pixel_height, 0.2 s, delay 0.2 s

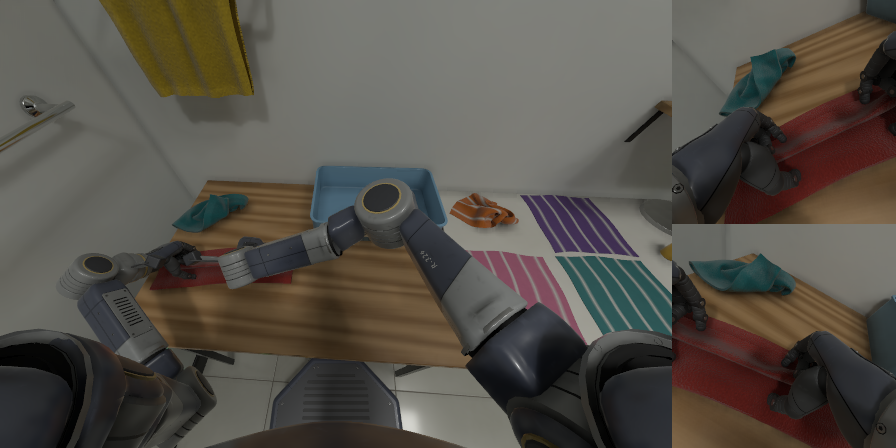R -265 596 318, -28 96 0, -4 -1 100, 27, tips 15 17 124, 15 76 125, 7 44 74, -10 40 66, -22 39 60. L -414 596 306, 27 96 3, 8 1 -100, 28, tips 16 -17 124, 15 -76 126, 6 -43 74, -10 -40 66, -21 -39 59. Base. Head 0 52. Camera 616, 0 79 61, 100 0 0

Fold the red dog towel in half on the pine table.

R246261018500500500508t499495500i499506500m500500500r500500500l500500500 L195265018500500500507t498505500i499495499r500500500l500500500 B500500500
